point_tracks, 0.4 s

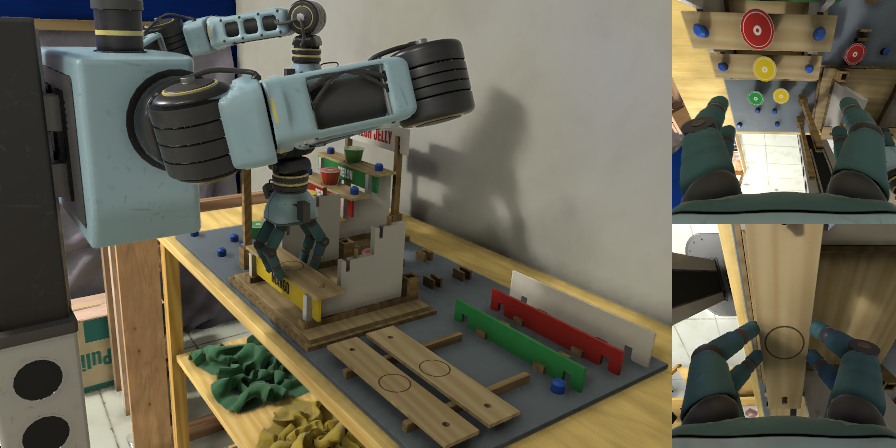R -76 70 1030, -1 95 32, 84 -16 52, 48, tips 18 -31 131, 19 33 131, -19 33 131, -19 -32 131. L -64 -202 1268, -3 95 31, 55 28 -79, 112, tips 19 66 131, 19 -66 131, -19 -66 131, -19 66 131. Base. Camera 477, 3 -95 -31
0: (289.7, 196.4, 0.991)
1: (272.7, 267.7, 1.012)
2: (307.5, 259.9, 1.047)
3: (0.018, -0.031, 0.131)
4: (0.019, 0.033, 0.131)
5: (-0.019, 0.033, 0.131)
6: (-0.019, -0.032, 0.131)
10: (305.4, 68.7, 1.231)
11: (321.1, 132.1, 1.216)
12: (289.4, 122.7, 1.320)
13: (0.019, 0.066, 0.131)
14: (0.019, -0.066, 0.131)
15: (-0.019, -0.066, 0.131)
16: (-0.019, 0.066, 0.131)
base: (0.000, 0.000, 0.000)

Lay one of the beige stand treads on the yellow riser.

0: (289.7, 194.8, 0.990)
1: (270.0, 266.8, 1.008)
2: (309.9, 257.9, 1.049)
3: (0.018, -0.039, 0.131)
4: (0.019, 0.040, 0.131)
5: (-0.019, 0.039, 0.131)
6: (-0.019, -0.039, 0.131)
10: (305.4, 68.7, 1.231)
11: (321.0, 132.1, 1.216)
12: (289.4, 122.7, 1.320)
